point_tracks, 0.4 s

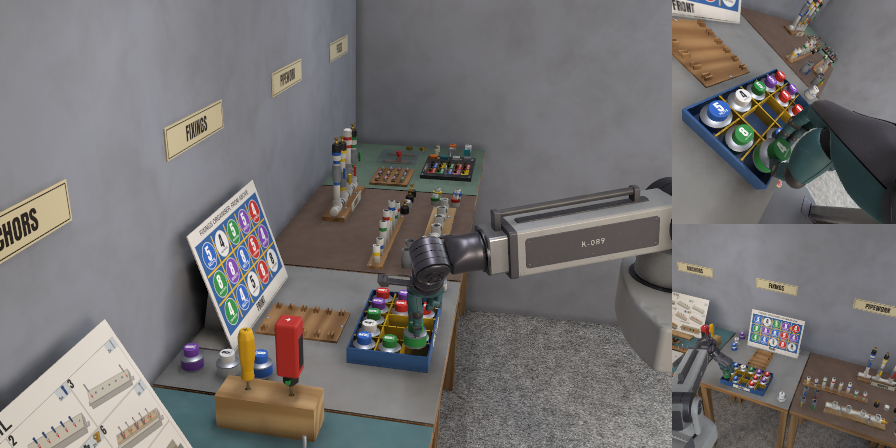R 169 212 1499, 1 93 36, 7 -36 93, 25, tips 15 26 122, 24 66 123, 6 65 123, -8 28 65, -17 31 57. Base. Camera 1639, -1 -93 -36
0: (416.8, 271.9, 1.455)
1: (415.6, 328.7, 1.478)
2: (414.8, 318.3, 1.519)
3: (0.015, 0.026, 0.122)
4: (0.024, 0.066, 0.123)
5: (0.006, 0.065, 0.123)
6: (-0.008, 0.028, 0.065)
7: (-0.017, 0.031, 0.057)
base: (0.000, 0.000, 0.000)

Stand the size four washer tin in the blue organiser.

0: (416.4, 279.8, 1.459)
1: (415.4, 334.2, 1.491)
2: (415.2, 327.0, 1.518)
3: (0.016, 0.042, 0.117)
4: (0.023, 0.059, 0.121)
5: (0.006, 0.058, 0.120)
6: (-0.008, 0.028, 0.064)
7: (-0.016, 0.031, 0.058)
